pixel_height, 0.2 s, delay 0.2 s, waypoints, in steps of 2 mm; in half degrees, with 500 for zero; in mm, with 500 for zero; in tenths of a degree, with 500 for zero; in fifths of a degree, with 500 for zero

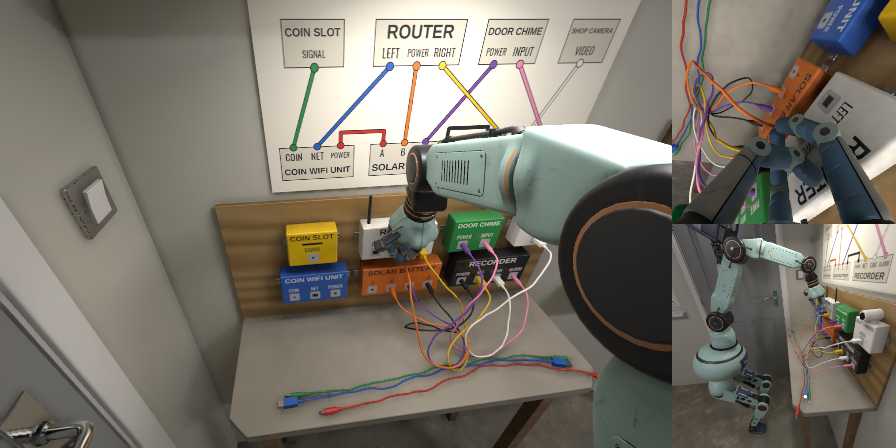R 147 434 516, -3 96 29, -13 -29 95, 15, tips 0 28 99, 7 -6 142, -7 -5 142. Base. Head -8 34. Camera 1428, 0 56 83, 100 0 0

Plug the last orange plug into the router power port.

R404258498501500500506t500500500i480507491m519506491 B499500500 E500501
